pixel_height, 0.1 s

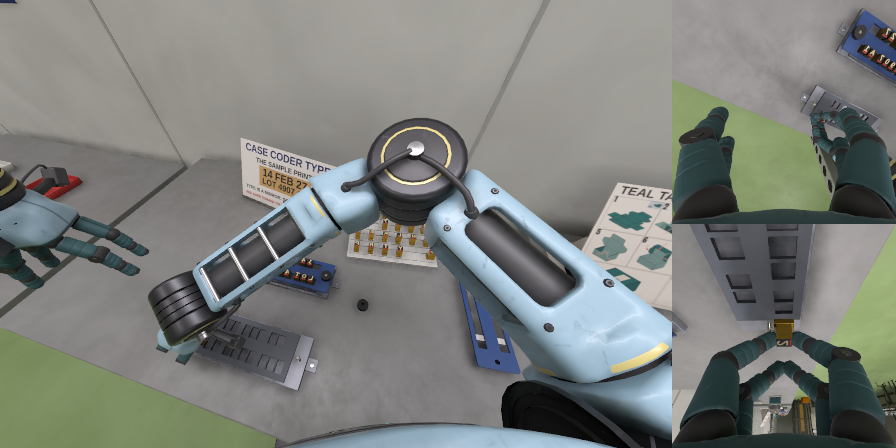R -282 464 138, -47 87 12, -27 -1 -96, 10, tips 19 -13 130, 19 14 130, -19 5 130, -19 -5 130. L -388 305 189, 0 100 0, 99 0 17, 112, tips 19 66 131, 19 -66 131, -19 -66 131, -19 66 131. Base. Camera 540, 0 74 67, 100 0 0

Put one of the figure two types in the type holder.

R192333065499500500490t500513494i500480490m500482489r500518489 L088264235500500500500 B500500500
